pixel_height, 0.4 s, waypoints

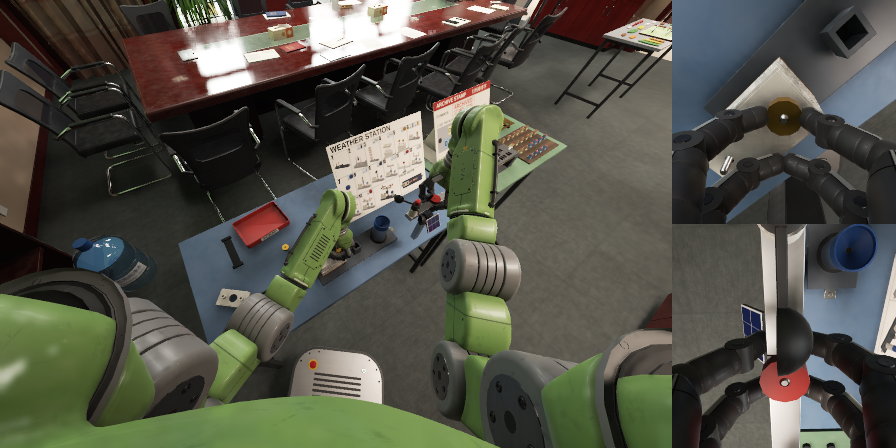R 298 529 442, 0 100 0, -55 0 84, 16, tips 19 -15 145, 18 17 145, -18 17 145, -18 -16 145. L 3 687 349, 0 100 0, 98 0 -20, 19, tips 18 17 147, 18 -18 147, -18 -5 142, -18 6 142. Base. Camera 802, 0 83 56, 100 0 0

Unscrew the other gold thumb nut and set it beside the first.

R433201274500500500485t500537477i500446452m500447453r501551458 L341251115500387500485t500482493i500525489m500511495r500490495 B500500500
